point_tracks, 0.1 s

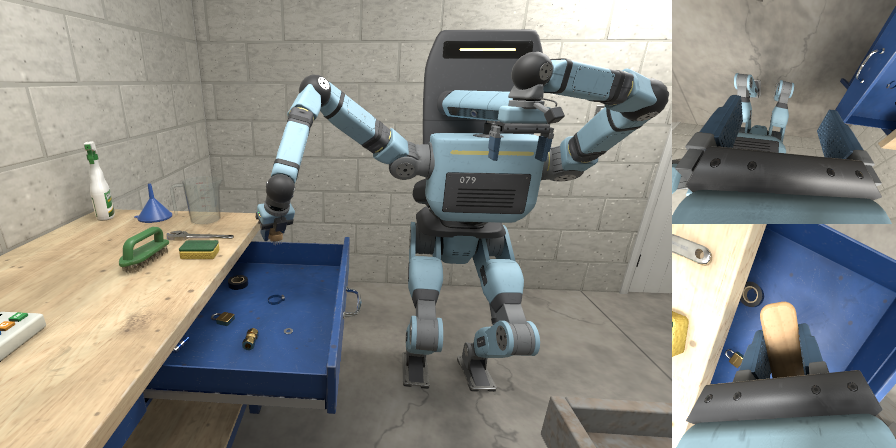R -189 25 1112, -25 68 69, 86 -17 48, 35. L 410 -157 852, 0 93 35, -100 -3 7, 94. Camera 616, 0 -93 -35
0: (276.6, 202.3, 1.029)
1: (262.0, 233.3, 1.099)
2: (279.5, 229.9, 1.125)
10: (526.0, 97.6, 0.809)
11: (490.4, 153.1, 0.856)
12: (542.4, 153.9, 0.848)

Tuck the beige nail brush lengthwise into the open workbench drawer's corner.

0: (287.8, 206.3, 1.059)
1: (277.2, 235.2, 1.137)
2: (291.7, 233.1, 1.153)
10: (526.0, 97.5, 0.809)
11: (490.4, 153.0, 0.856)
12: (542.4, 153.9, 0.848)
